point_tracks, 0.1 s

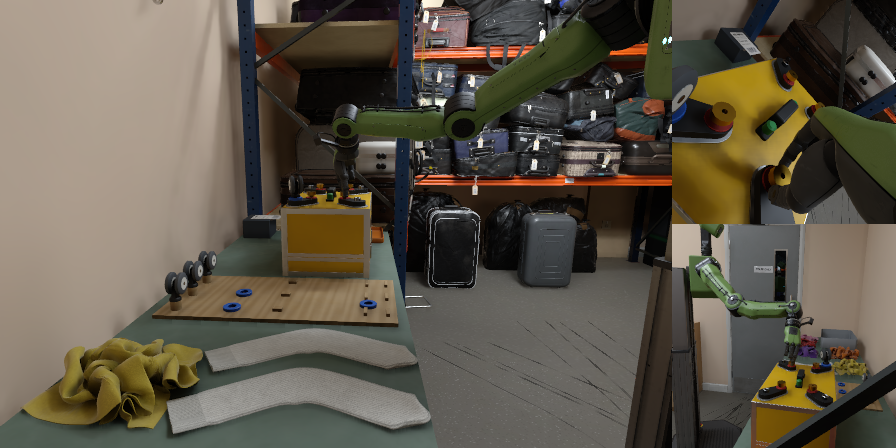R 25 -94 1202, 13 97 22, -12 -20 97, 10, tips 15 30 124, 16 66 125, 6 44 74, -10 40 66. Base. Camera 391, 0 -98 -20
0: (338.4, 149.1, 1.175)
1: (344.3, 191.4, 1.187)
2: (342.9, 190.1, 1.216)
3: (0.015, 0.030, 0.124)
4: (0.016, 0.066, 0.125)
5: (0.006, 0.044, 0.074)
6: (-0.010, 0.040, 0.066)
base: (0.000, 0.000, 0.000)

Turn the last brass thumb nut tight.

0: (338.3, 149.2, 1.176)
1: (343.9, 191.2, 1.192)
2: (343.0, 190.4, 1.212)
3: (0.021, 0.072, 0.102)
4: (0.024, 0.022, 0.101)
5: (0.006, 0.044, 0.072)
6: (-0.010, 0.040, 0.063)
